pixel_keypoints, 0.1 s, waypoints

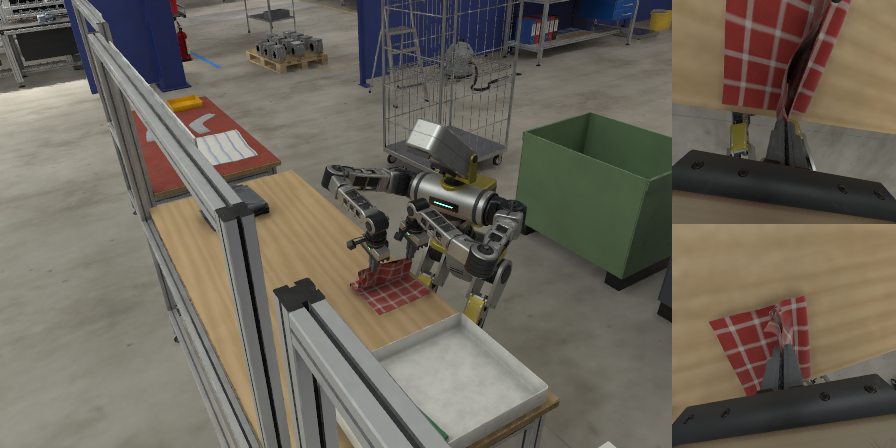R 128 148 1812, -1 73 69, -50 -60 63, 3. L 262 107 1863, -4 76 65, -49 -58 65, 2. Base. Camera 1977, -6 -86 -51

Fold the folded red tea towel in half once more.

R542536494539572499537567495 L581515495573547499577555496 B500500500
